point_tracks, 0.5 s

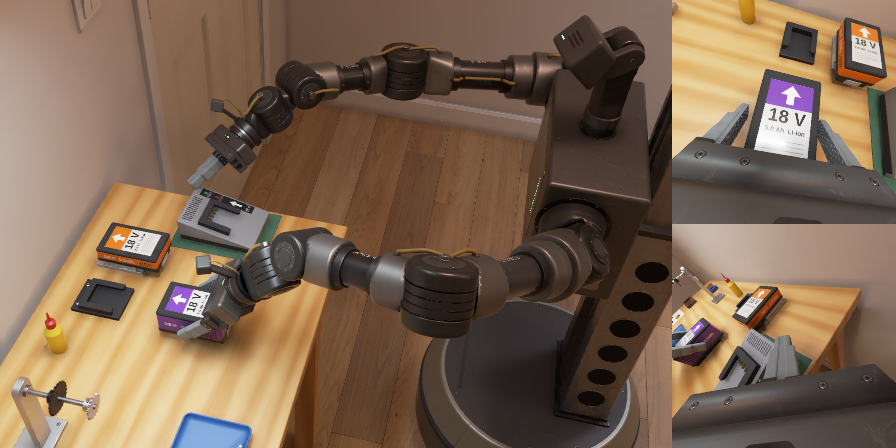R -279 -84 1619, -71 70 -11, -54 -44 72, 0. L -244 151 1426, -70 37 61, 22 -70 68, 94. Camera 1983, 4 -69 -72
0: (238.2, 139.0, 1.632)
1: (196.6, 182.5, 1.611)
2: (192.3, 178.4, 1.626)
10: (238.3, 287.1, 1.353)
11: (206.0, 284.9, 1.465)
12: (183.7, 335.1, 1.387)

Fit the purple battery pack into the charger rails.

0: (238.5, 140.0, 1.633)
1: (197.4, 184.0, 1.613)
2: (193.1, 179.9, 1.628)
10: (238.1, 287.3, 1.353)
11: (200.5, 297.2, 1.446)
12: (189.4, 322.2, 1.407)
